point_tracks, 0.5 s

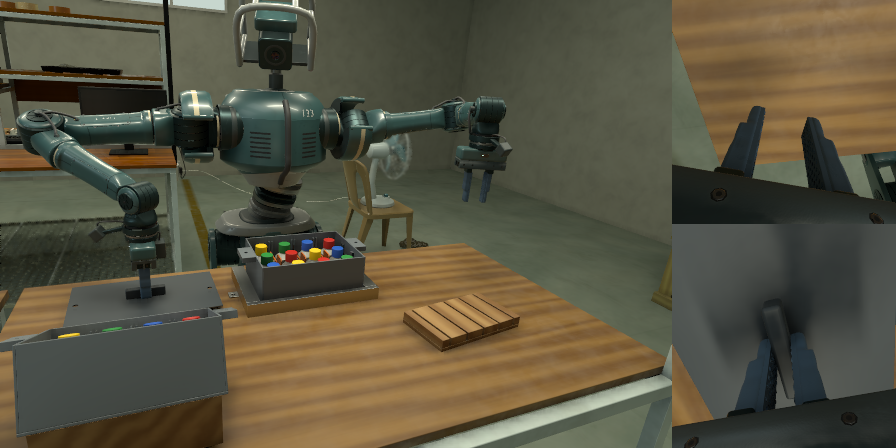R -414 144 968, -7 95 32, -41 -32 86, 13. L 342 -67 1102, -6 94 33, -100 -5 -5, 33. Base. Camera 492, 6 -95 -32
0: (140.8, 237.7, 0.930)
1: (145.1, 292.8, 0.954)
2: (144.5, 286.0, 0.982)
10: (481.4, 147.4, 1.063)
11: (462.8, 195.3, 1.101)
12: (483.8, 196.3, 1.103)
base: (0.000, 0.000, 0.000)

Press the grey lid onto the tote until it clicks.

0: (137.8, 200.2, 0.904)
1: (142.3, 257.2, 0.930)
2: (141.8, 252.4, 0.954)
